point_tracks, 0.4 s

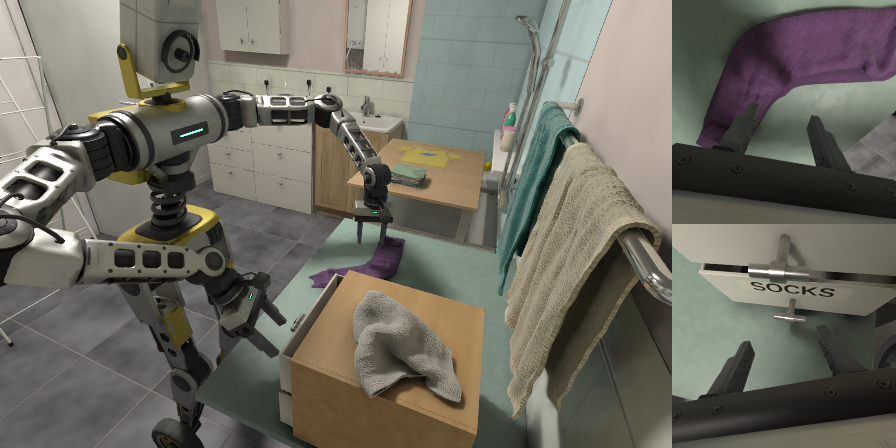R -124 228 709, 57 73 38, -5 49 -87, 73. L 106 47 1055, -4 86 50, -100 -4 -2, 57. Base. Camera 1466, 4 -87 -50
0: (235.6, 295.8, 0.663)
1: (279.3, 317.2, 0.749)
2: (270.2, 352.2, 0.668)
10: (373.4, 203.5, 0.994)
11: (357.0, 237.9, 1.054)
12: (382.1, 238.9, 1.055)
base: (0.000, 0.000, 0.000)

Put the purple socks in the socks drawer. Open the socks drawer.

0: (237.8, 306.2, 0.655)
1: (283.9, 325.2, 0.740)
2: (275.3, 361.9, 0.659)
10: (379.5, 211.0, 0.978)
11: (364.0, 248.8, 1.022)
12: (386.1, 243.6, 1.052)
